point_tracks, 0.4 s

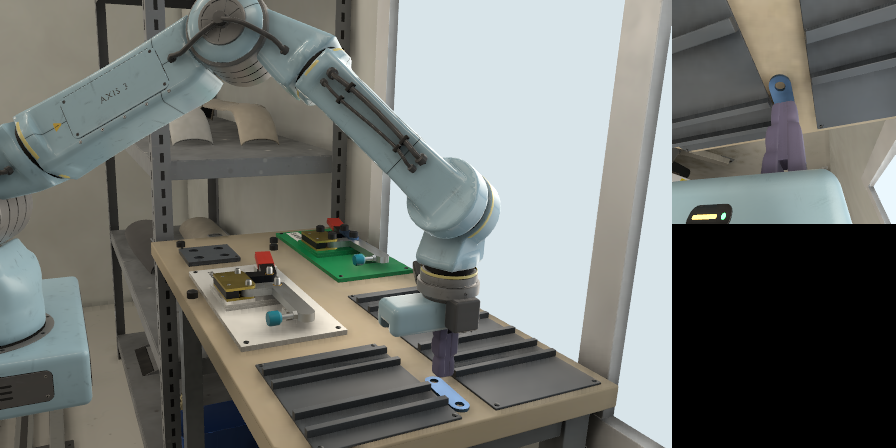R 124 164 718, -2 97 25, 93 -7 37, 0. Base. Camera 352, 3 -97 -24
0: (448.1, 265.9, 0.688)
1: (434.0, 365.0, 0.714)
2: (448.8, 362.3, 0.721)
base: (0.000, 0.000, 0.000)

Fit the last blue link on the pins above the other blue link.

0: (446.9, 279.8, 0.695)
1: (432.7, 377.4, 0.721)
2: (447.8, 374.7, 0.728)
